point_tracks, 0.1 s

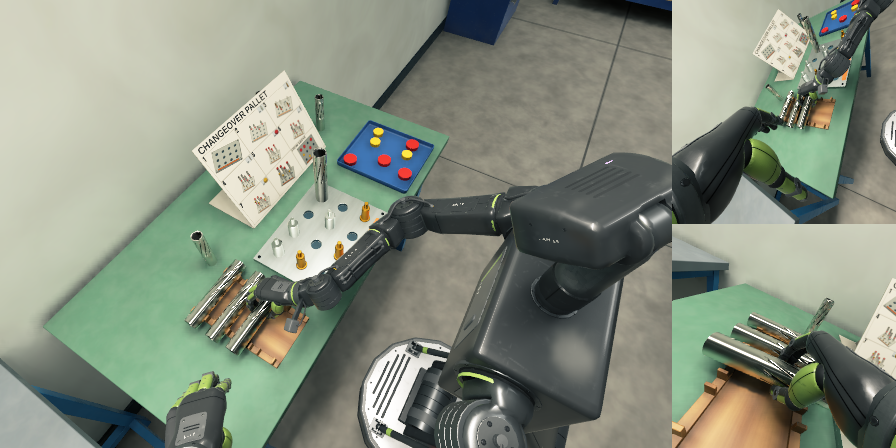R -194 225 962, -38 62 69, -83 -55 4, 33, tips 15 23 124, 23 71 125, 6 70 125, -10 42 57, -21 40 52. L -169 306 567, 0 55 84, 25 81 -53, 96, tips 15 12 123, 21 -106 124, 4 -106 125, -13 -107 122, -28 -104 102. Base. Camera 977, 0 -56 -83
0: (272.6, 286.3, 0.879)
1: (269.0, 315.1, 0.961)
2: (252.4, 303.7, 0.963)
3: (0.015, 0.023, 0.124)
4: (0.023, 0.071, 0.125)
5: (0.006, 0.070, 0.125)
6: (-0.010, 0.042, 0.057)
7: (-0.021, 0.040, 0.052)
10: (201.0, 413.2, 0.466)
11: (228.9, 466.1, 0.536)
12: (221.7, 383.1, 0.597)
13: (0.015, 0.012, 0.123)
14: (0.021, -0.106, 0.124)
15: (0.004, -0.106, 0.125)
16: (-0.013, -0.107, 0.122)
17: (-0.028, -0.104, 0.102)
base: (0.000, 0.000, 0.000)

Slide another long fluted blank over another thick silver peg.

0: (269.1, 275.5, 0.833)
1: (263.1, 304.9, 0.915)
2: (250.6, 296.4, 0.916)
3: (0.019, 0.057, 0.112)
4: (0.022, 0.052, 0.120)
5: (0.005, 0.053, 0.119)
6: (-0.010, 0.043, 0.056)
10: (201.8, 413.3, 0.466)
11: (229.5, 466.3, 0.535)
12: (222.2, 383.2, 0.597)
